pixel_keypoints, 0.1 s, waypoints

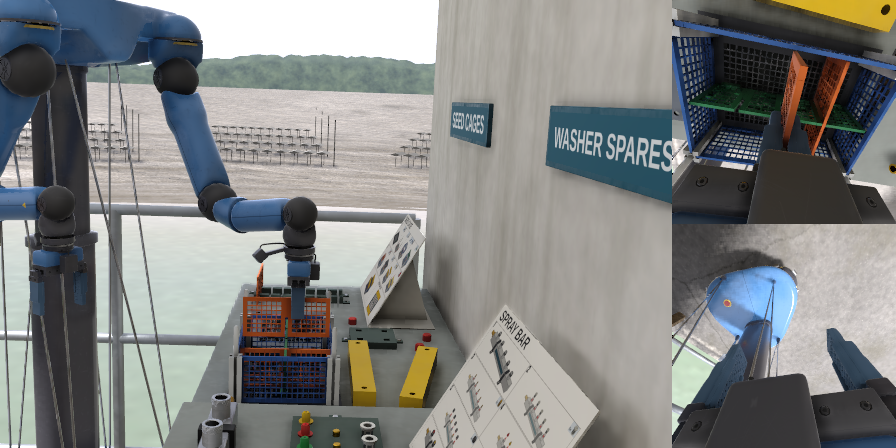R -604 175 1572, -4 98 17, -55 12 -83, 94. L -85 197 1599, -4 98 18, 5 18 -98, 8. Base. Camera 1459, 4 -98 -17

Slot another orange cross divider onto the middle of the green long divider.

R223537500 L462554500461634503461630498 B500500500
